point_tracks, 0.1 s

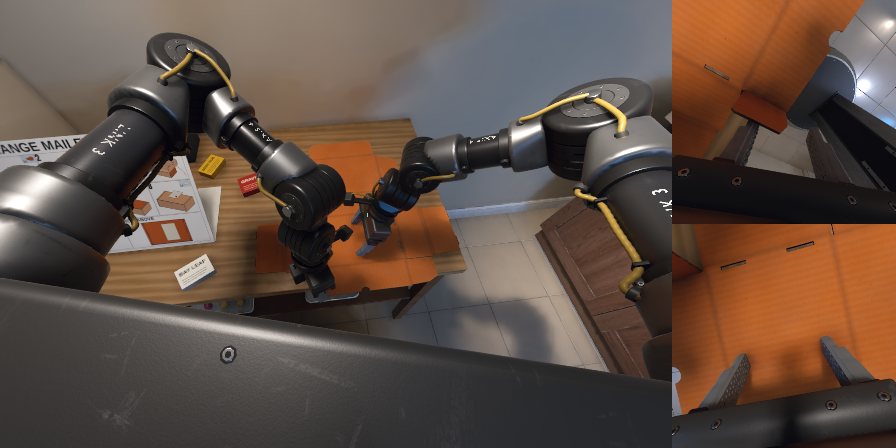R 60 33 737, -34 50 79, -12 -86 49, 85. L -44 138 621, 2 58 82, 44 73 -52, 56. Base. Head 8 60. Camera 1473, 0 -50 -87
0: (378.2, 211.3, 0.642)
1: (360.6, 252.9, 0.712)
2: (354.4, 218.6, 0.763)
10: (310.7, 258.8, 0.523)
11: (322.6, 298.2, 0.601)
12: (309.0, 269.9, 0.641)
base: (0.000, 0.000, 0.000)
head: (0.145, 1.052)

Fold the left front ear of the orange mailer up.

0: (377.1, 214.7, 0.655)
1: (360.1, 255.2, 0.725)
2: (354.1, 221.3, 0.777)
10: (319.9, 259.9, 0.540)
11: (337.5, 296.8, 0.617)
12: (323.8, 269.8, 0.660)
head: (0.143, 1.051)
